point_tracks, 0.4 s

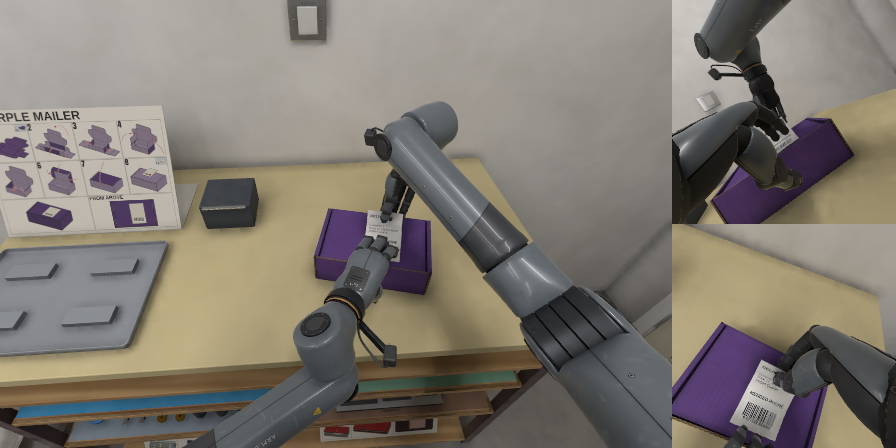R 108 -19 706, -26 90 35, 22 -29 93, 0, tips 19 40 123, 24 52 125, 6 53 124, -13 48 121. L 90 91 639, 33 12 93, -26 96 -3, 60, tips 16 -8 124, 27 -85 125, 6 -85 125, -16 -85 121. Base. Camera 1443, 0 -71 -70
0: (404.6, 159.7, 0.664)
1: (385.2, 215.4, 0.697)
2: (385.9, 212.9, 0.715)
3: (0.019, 0.040, 0.123)
4: (0.024, 0.052, 0.125)
5: (0.006, 0.053, 0.124)
6: (-0.013, 0.048, 0.121)
10: (366.7, 271.6, 0.527)
11: (376.5, 290.5, 0.638)
12: (387.3, 250.5, 0.640)
13: (0.016, -0.008, 0.124)
14: (0.027, -0.085, 0.125)
15: (0.006, -0.085, 0.125)
16: (-0.016, -0.085, 0.121)
base: (0.000, 0.000, 0.000)

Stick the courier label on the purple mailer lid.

0: (404.5, 159.7, 0.664)
1: (385.2, 215.4, 0.697)
2: (385.9, 212.9, 0.715)
3: (0.021, 0.051, 0.120)
4: (0.023, 0.044, 0.122)
5: (0.006, 0.050, 0.123)
10: (367.0, 274.1, 0.545)
11: (376.5, 292.0, 0.656)
12: (387.0, 253.0, 0.658)
13: (0.017, -0.008, 0.124)
